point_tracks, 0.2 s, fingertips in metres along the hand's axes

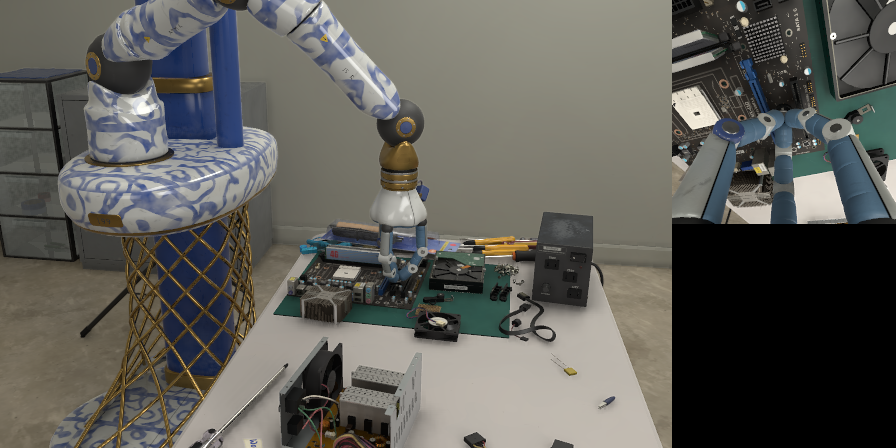R 102 80 1167, 0 95 32, 48 28 -83, 3, tips 0 -9 147, 9 5 147, -8 4 147. Camera 497, -1 -94 -33
0: (397.4, 202.5, 1.129)
1: (391.9, 268.5, 1.177)
2: (399.4, 273.1, 1.158)
3 thumb: (0.000, -0.009, 0.147)
4 index: (0.009, 0.005, 0.147)
5 middle: (-0.008, 0.004, 0.147)

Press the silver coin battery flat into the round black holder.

0: (397.3, 206.2, 1.131)
1: (392.4, 272.2, 1.178)
2: (398.9, 276.3, 1.161)
3 thumb: (0.000, -0.001, 0.142)
4 index: (-0.003, -0.002, 0.140)
5 middle: (0.002, -0.002, 0.141)
